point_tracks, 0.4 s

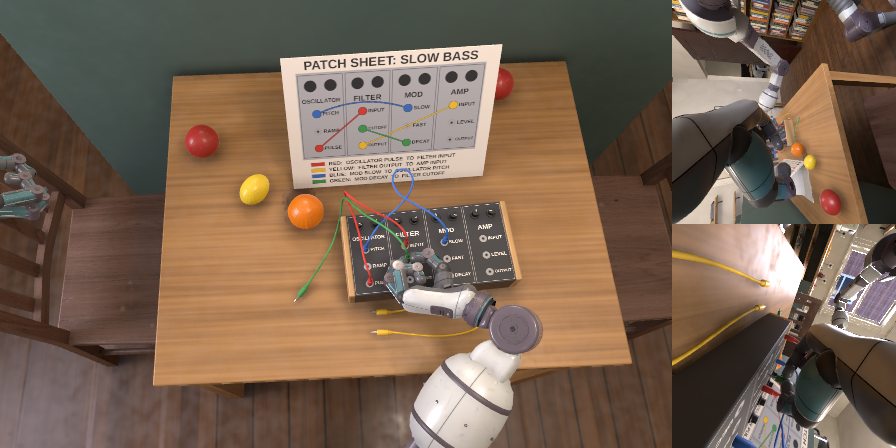R 138 59 1106, -27 -75 60, -95 30 -5, 0, tips 22 46 132, 27 70 135, 9 56 78. L -514 -76 995, 60 -23 77, -63 -73 27, 12, tips 24 -35 133, 26 -81 135, 9 -55 93. Base. Camera 1154, 0 -35 -94
0: (428.7, 305.0, 1.033)
1: (410.8, 251.7, 1.106)
2: (401.0, 254.8, 1.105)
3: (0.022, 0.046, 0.132)
4: (0.027, 0.070, 0.135)
5: (0.009, 0.056, 0.078)
10: (-34.6, 192.2, 0.902)
11: (36.3, 173.1, 0.999)
12: (45.2, 186.0, 0.990)
13: (0.024, -0.035, 0.133)
14: (0.026, -0.081, 0.135)
15: (0.009, -0.055, 0.093)
base: (0.000, 0.000, 0.000)

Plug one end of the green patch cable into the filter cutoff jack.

0: (428.7, 305.0, 1.033)
1: (410.9, 251.7, 1.106)
2: (400.9, 254.9, 1.105)
3: (0.024, 0.054, 0.129)
4: (0.029, 0.061, 0.129)
